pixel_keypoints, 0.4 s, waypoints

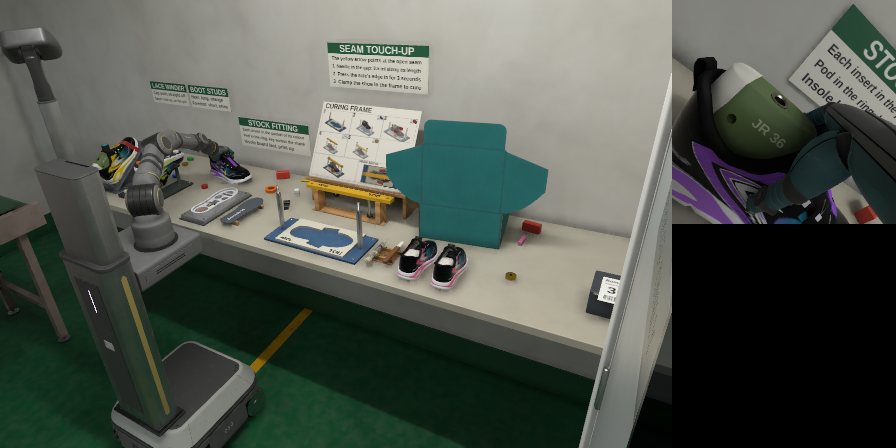R -510 -285 2339, 11 70 71, 58 -62 53, 55, tips 12 0 106, 17 69 105, 4 67 105. Base. Camera 922, -7 -87 -48

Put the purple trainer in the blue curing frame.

R381361490384398493392388489t503536497i500476495m500488497 B500500500
